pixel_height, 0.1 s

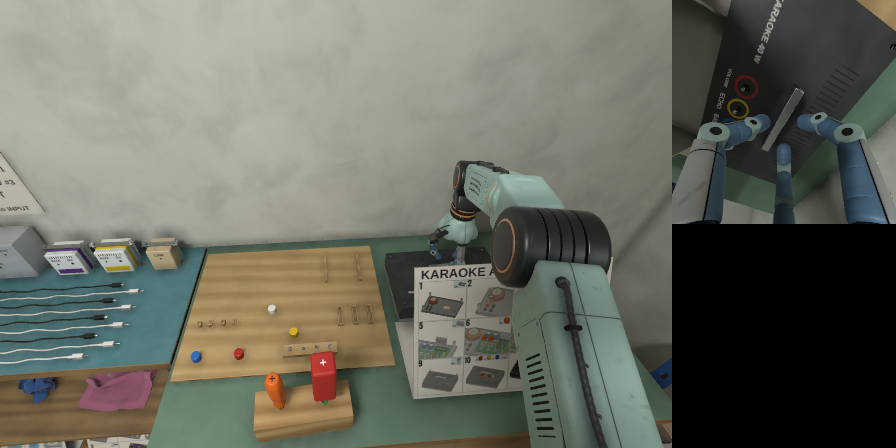R 304 647 603, 0 100 -3, -6 3 100, 37, tips 0 -27 146, 22 13 147, -23 13 146. Base. Camera 762, 0 66 75, 100 0 0

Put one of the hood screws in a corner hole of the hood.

R449254130500500500501t500500500i500500500m500500500 B500500500
